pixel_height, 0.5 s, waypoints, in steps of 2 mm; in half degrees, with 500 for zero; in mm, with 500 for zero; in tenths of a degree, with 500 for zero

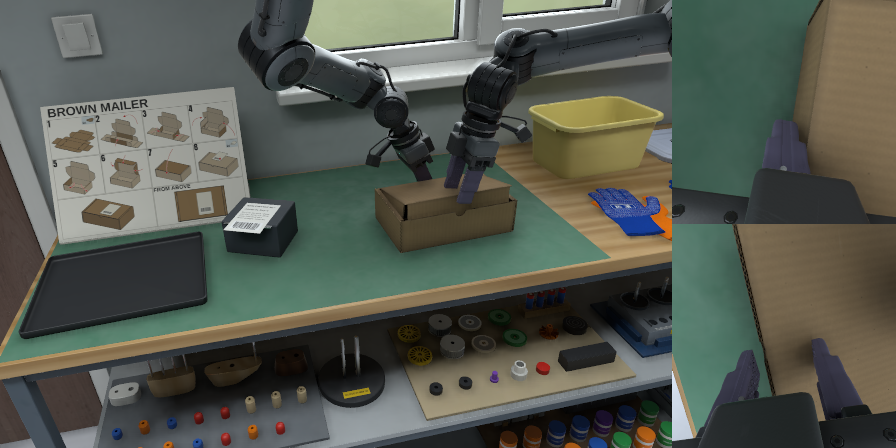R 214 466 940, -22 97 4, -25 -10 96, 50. L 177 525 1085, 40 92 6, 23 -3 -97, 0. Base. Camera 1376, -3 49 87, 100 6 0

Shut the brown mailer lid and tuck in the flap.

R457201441485500489500 L427185426500500500501 B500500500
